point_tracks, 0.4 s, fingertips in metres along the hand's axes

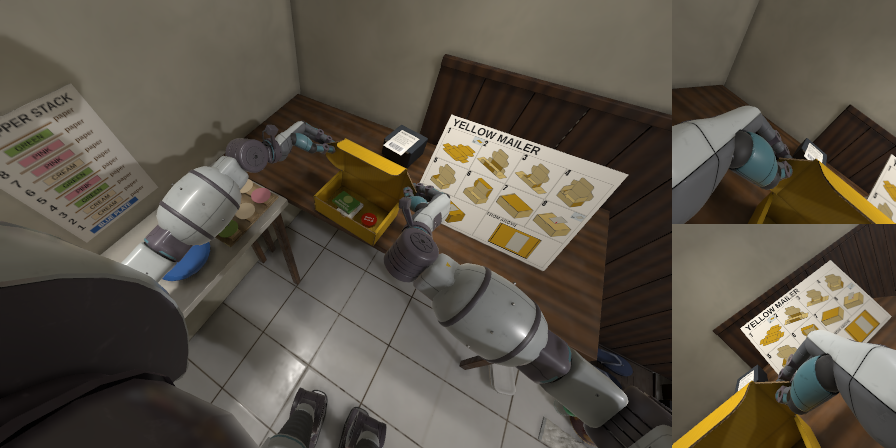R 206 -89 723, -23 -50 84, 97 -19 15, 0, tips 21 48 152, 30 64 154, 4 67 154. L -20 -233 812, 90 22 37, 3 83 -56, 0, tips 22 -50 152, 29 -65 155, 6 -69 154. Base. Camera 1521, 0 -54 -84
0: (435.9, 210.6, 0.623)
1: (408.2, 190.7, 0.722)
2: (415.1, 189.4, 0.725)
3 thumb: (0.021, 0.048, 0.152)
4 index: (0.030, 0.064, 0.154)
5 middle: (0.004, 0.067, 0.154)
10: (290.1, 132.4, 0.768)
11: (328.4, 148.1, 0.807)
12: (328.3, 143.7, 0.818)
13 thumb: (0.022, -0.050, 0.152)
14 index: (0.029, -0.065, 0.155)
15 middle: (0.006, -0.069, 0.154)
base: (0.000, 0.000, 0.000)

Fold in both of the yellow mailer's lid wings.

0: (408.0, 221.4, 0.630)
1: (396.5, 194.9, 0.726)
2: (404.0, 194.8, 0.725)
3 thumb: (0.026, 0.082, 0.136)
4 index: (0.029, 0.041, 0.143)
5 middle: (0.006, 0.054, 0.148)
10: (289.1, 152.7, 0.749)
11: (329.2, 157.1, 0.797)
12: (327.4, 152.3, 0.806)
13 thumb: (0.026, -0.083, 0.136)
14 index: (0.028, -0.041, 0.143)
15 middle: (0.007, -0.056, 0.148)
